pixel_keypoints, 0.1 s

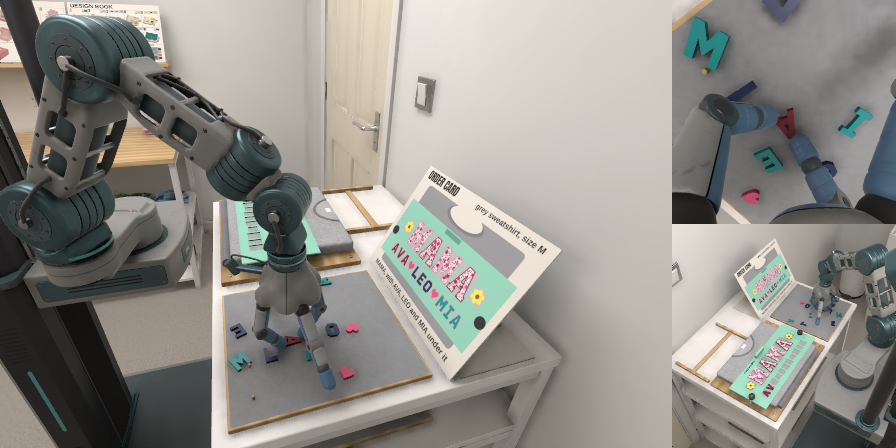R -78 198 619, -2 87 49, 84 -25 48, 23, tips 0 -21 157, 124 0 138, 0 21 157, -124 0 138. Base. Camera 507, 2 -87 -49

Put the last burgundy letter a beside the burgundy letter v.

R452585500446669503464658497t500504500i500500500m500495500r500500499 B500500500
